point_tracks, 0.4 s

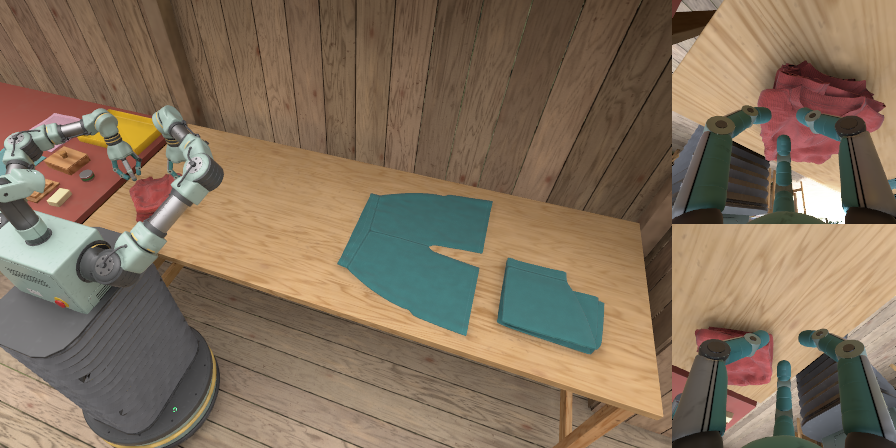R -540 -177 1549, 3 68 73, -20 72 -66, 40, tips 0 -28 147, 24 14 147, -24 14 147. L -828 -198 1722, 18 79 58, 48 -59 65, 34, tips 0 25 147, 22 -12 146, -21 -13 146. Base. Camera 1226, -3 -67 -74
0: (177.8, 148.2, 1.461)
1: (191.1, 169.4, 1.569)
2: (184.1, 180.0, 1.529)
3: (0.000, -0.028, 0.147)
4: (0.024, 0.014, 0.147)
5: (-0.024, 0.014, 0.147)
10: (117.6, 148.2, 1.652)
11: (137.1, 171.1, 1.739)
12: (126.6, 178.0, 1.704)
13: (0.000, 0.025, 0.147)
14: (0.022, -0.012, 0.146)
15: (-0.021, -0.013, 0.146)
base: (0.000, 0.000, 0.000)

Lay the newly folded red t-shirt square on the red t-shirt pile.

0: (177.9, 148.2, 1.461)
1: (191.2, 169.4, 1.569)
2: (184.3, 180.0, 1.529)
10: (113.7, 153.3, 1.652)
11: (134.5, 174.1, 1.746)
12: (127.0, 182.0, 1.708)
14: (0.022, -0.013, 0.146)
